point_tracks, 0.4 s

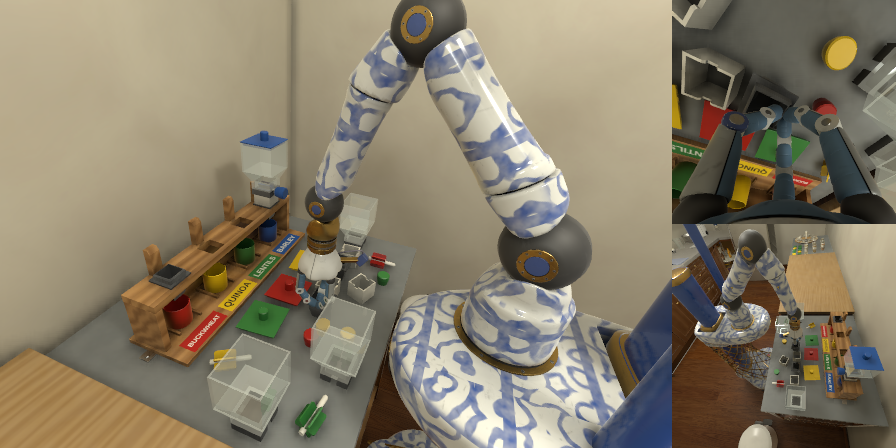R -41 174 774, -8 86 51, -39 45 -81, 1, tips 0 -10 146, 5 4 145, -7 5 145. Base. Camera 609, 7 -86 -51
0: (319.8, 257.3, 0.713)
1: (318.9, 297.1, 0.783)
2: (315.0, 303.0, 0.766)
3: (0.000, -0.010, 0.146)
4: (0.005, 0.004, 0.145)
5: (-0.007, 0.005, 0.145)
base: (0.000, 0.000, 0.000)

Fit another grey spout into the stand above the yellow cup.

0: (311.1, 242.8, 0.701)
1: (311.2, 284.4, 0.771)
2: (306.7, 290.4, 0.753)
3: (0.000, 0.005, 0.139)
4: (-0.011, -0.007, 0.134)
5: (0.009, -0.005, 0.135)
